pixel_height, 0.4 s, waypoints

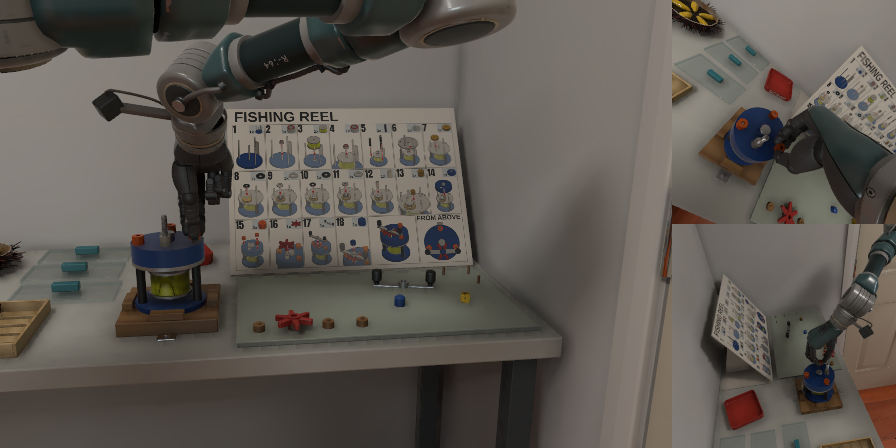R -191 227 837, 0 100 -1, -20 1 98, 7, tips 15 35 125, 24 57 126, 6 58 126, -10 42 57, -22 41 52. Base. Camera 361, 0 26 97, 100 -1 0

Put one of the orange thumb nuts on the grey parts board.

R193224136501480501493t501507498i499495498m500496498r500500500l500500500 B500500500
